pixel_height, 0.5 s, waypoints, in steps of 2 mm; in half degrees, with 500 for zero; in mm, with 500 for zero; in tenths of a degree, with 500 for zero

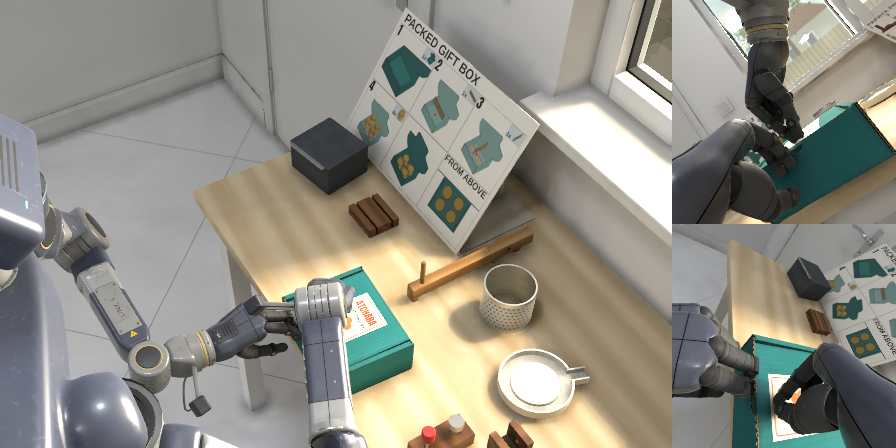R -42 1227 896, 0 100 1, 7 -1 100, 0, tips 11 43 124, 17 50 125, 6 46 62, -10 43 55, -22 42 50. L -100 1262 895, 67 67 33, -59 75 -30, 18, tips 15 -30 125, 23 -63 125, 6 -63 125, -10 -40 66, -21 -39 59. Base. Camera 2104, -1 74 68, 100 1 0

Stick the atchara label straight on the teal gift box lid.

R325316461499500501501t504500499i500499499m500499503r500499502l500500501 L266312446500500501540t500521500i500479501m500476500r500501500l500500500 B500500500
